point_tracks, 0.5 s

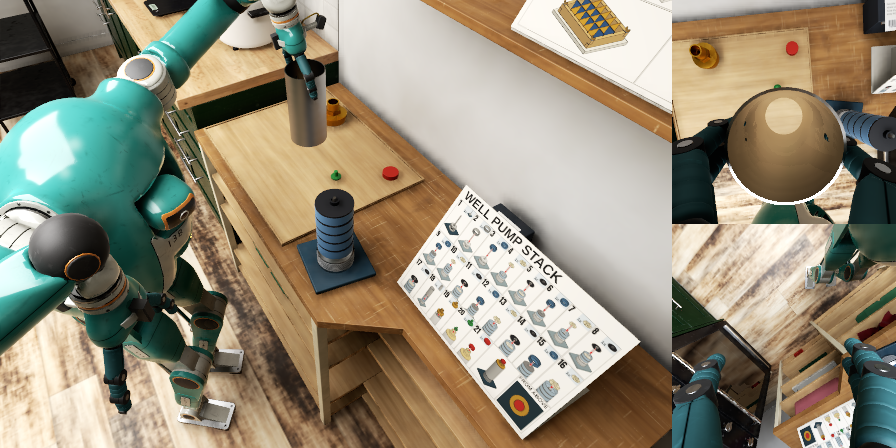R -272 181 635, 1 67 75, 10 -74 66, 126, tips 0 -75 146, 12 74 147, -12 74 147. L -72 -333 1039, 20 59 78, 38 69 -61, 87, tips 0 54 146, 12 -49 147, -12 -50 147. Base. Camera 1730, -1 -66 -75
0: (111.8, 305.2, 0.545)
1: (122.2, 401.3, 0.586)
2: (162.3, 305.3, 0.683)
3: (0.000, -0.075, 0.146)
4: (0.012, 0.074, 0.147)
5: (-0.012, 0.074, 0.147)
10: (289.5, 32.7, 0.945)
11: (312.0, 91.7, 1.006)
12: (296.6, 69.1, 1.072)
13: (0.000, 0.054, 0.146)
14: (0.012, -0.049, 0.147)
15: (-0.012, -0.050, 0.147)
base: (0.000, 0.000, 0.000)

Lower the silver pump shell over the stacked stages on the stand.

0: (111.3, 305.9, 0.545)
1: (121.9, 401.8, 0.587)
2: (161.9, 305.7, 0.683)
10: (304.7, 40.3, 0.848)
11: (322.0, 106.1, 0.907)
12: (318.6, 81.9, 0.967)
13: (0.000, 0.031, 0.145)
14: (0.012, -0.027, 0.145)
15: (-0.012, -0.028, 0.145)
